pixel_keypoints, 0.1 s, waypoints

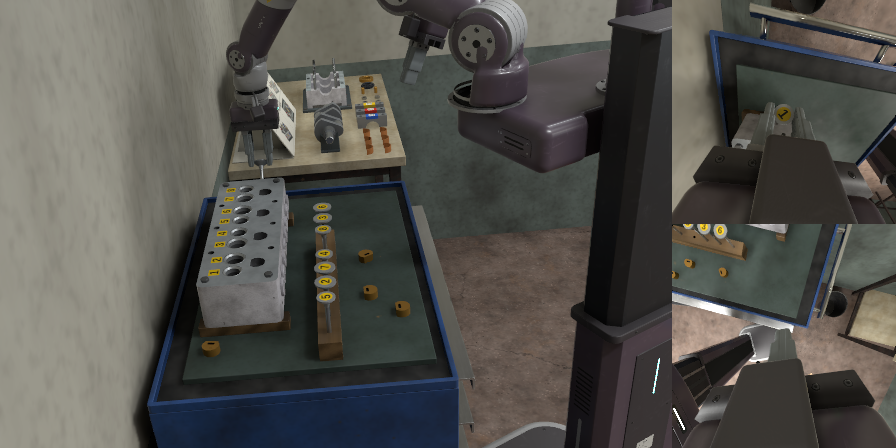R 147 -296 1471, -28 91 30, -45 -40 80, 0. L -160 -138 1532, 7 87 49, 100 -7 -1, 27. Base. Camera 736, -8 -87 -48

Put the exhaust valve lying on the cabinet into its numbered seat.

R590193500 L414308471426391472417392472 B500500500
